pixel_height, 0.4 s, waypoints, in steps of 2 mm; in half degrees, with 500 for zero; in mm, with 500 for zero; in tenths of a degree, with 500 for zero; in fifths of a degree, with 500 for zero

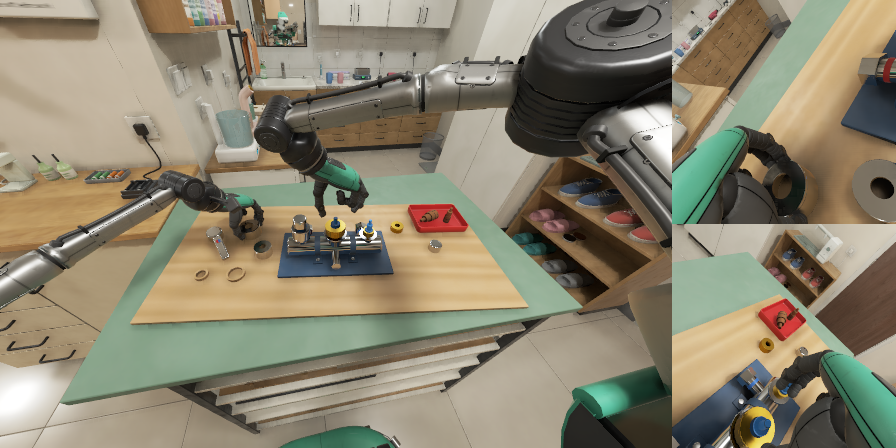R 11 305 395, 0 100 2, 94 -1 33, 56, tips 14 11 124, 25 82 125, 6 82 125, -10 41 61, -21 40 55. L -236 435 463, 1 100 0, -42 0 -91, 49, tips 15 -16 124, 23 -80 125, 6 -79 125, -10 -40 61, -21 -40 55. Base. Head -11 36. Camera 1334, 1 67 75, 100 -2 0

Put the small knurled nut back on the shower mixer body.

R367193521498405499499t501500500i500500500m500500500r500500503l500500503 L247218468500500500485t501483497i500510499m500508498r500500497l500500498
